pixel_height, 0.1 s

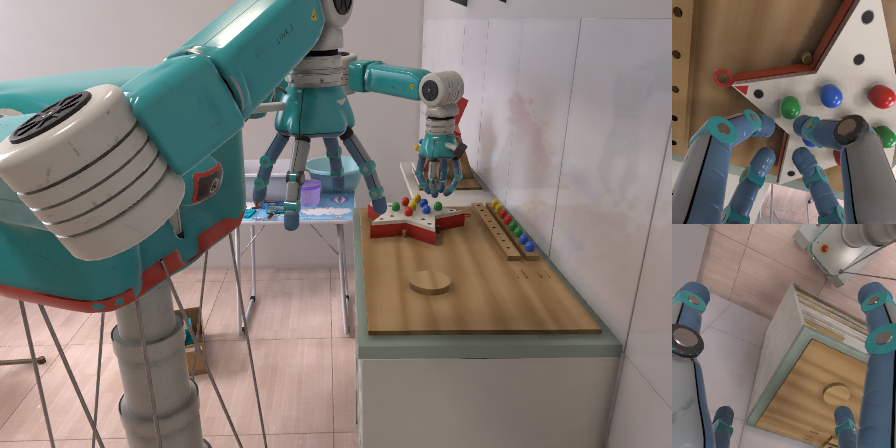R -24 189 580, 0 100 0, 33 0 94, 126, tips 0 -73 123, 72 0 123, 0 72 123, -72 0 123. L 214 348 1113, 2 100 0, -47 1 -88, 24, tips 0 19 123, 18 0 123, 0 -19 123, -18 0 123. Base. Camera 436, -1 36 93, 100 2 0

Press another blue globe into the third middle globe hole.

R317197247 L459194088501513495501i500500500m500500500r499500500 B500500500
